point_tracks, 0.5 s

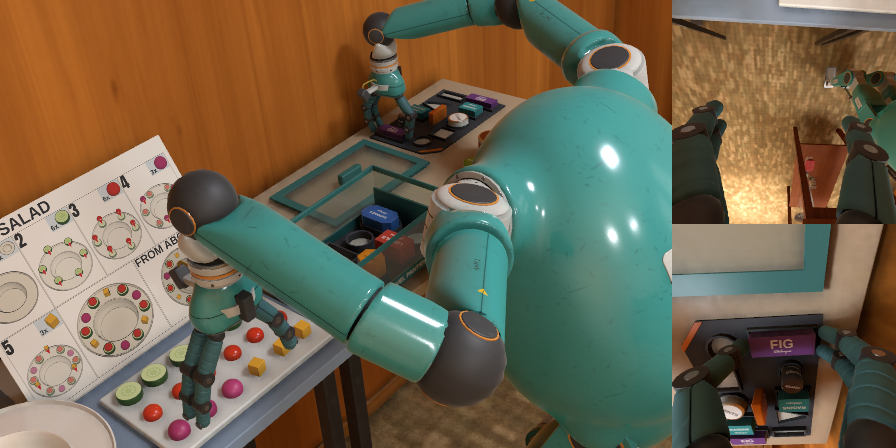R 124 -212 1999, 14 81 57, -73 -30 61, 76, tips 0 -48 145, 12 45 146, -12 45 146. L -107 174 1048, 12 83 55, 67 -48 57, 126, tips 0 75 145, 12 -74 147, -12 -74 147. Base. Camera 960, -12 -83 -55
0: (385.0, 78.5, 1.931)
1: (407.7, 132.6, 1.970)
2: (374.5, 122.4, 2.028)
3: (0.000, -0.048, 0.145)
4: (0.012, 0.045, 0.146)
5: (-0.012, 0.045, 0.146)
10: (223.0, 291.7, 0.982)
11: (286.6, 338.3, 1.089)
12: (195.0, 410.2, 1.006)
13: (0.000, 0.075, 0.145)
14: (0.012, -0.074, 0.147)
15: (-0.012, -0.074, 0.147)
base: (0.000, 0.000, 0.000)

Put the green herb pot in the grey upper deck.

0: (394.6, 60.8, 1.879)
1: (412.6, 114.1, 1.930)
2: (387.6, 109.2, 1.964)
3: (0.000, -0.031, 0.145)
4: (0.012, 0.031, 0.146)
5: (-0.012, 0.031, 0.146)
10: (223.1, 291.6, 0.982)
11: (286.7, 338.3, 1.089)
12: (195.1, 410.2, 1.006)
